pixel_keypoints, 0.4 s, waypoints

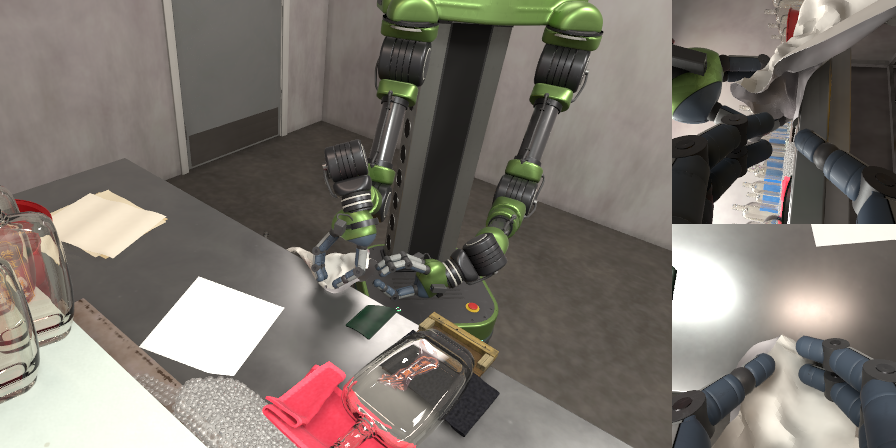R -10 108 976, -41 90 17, -85 -44 27, 16, tips 0 -15 144, 12 17 146, -12 18 146. L 96 110 1015, -94 -8 -32, -22 87 44, 15, tips 0 17 145, 12 -16 146, -12 -16 147. Camera 1403, 7 -83 -55

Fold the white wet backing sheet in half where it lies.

R519503504503590504486576506t500498501i500500500m500499501 L584586500531595502536571499t500500500i500500500m500500500
